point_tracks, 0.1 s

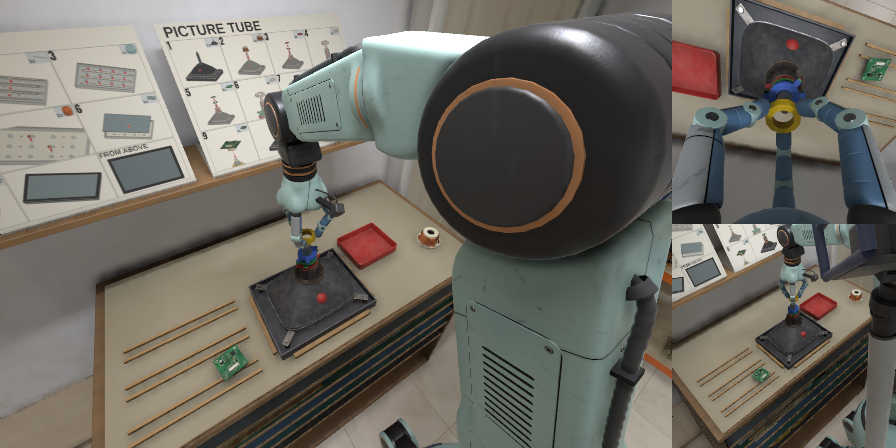R -64 22 586, 0 75 67, -96 19 -22, 31, tips 0 -24 146, 20 11 146, -21 12 147. Base. Camera 662, 0 -74 -67
0: (300.6, 186.2, 0.506)
1: (316.8, 230.8, 0.592)
2: (293.2, 235.6, 0.580)
3: (0.000, -0.024, 0.146)
4: (0.020, 0.011, 0.146)
5: (-0.021, 0.012, 0.147)
base: (0.000, 0.000, 0.000)

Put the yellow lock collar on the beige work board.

0: (310.3, 177.1, 0.499)
1: (321.9, 224.3, 0.583)
2: (305.2, 227.6, 0.575)
3: (0.000, -0.017, 0.143)
4: (0.009, 0.007, 0.142)
5: (-0.009, 0.006, 0.142)
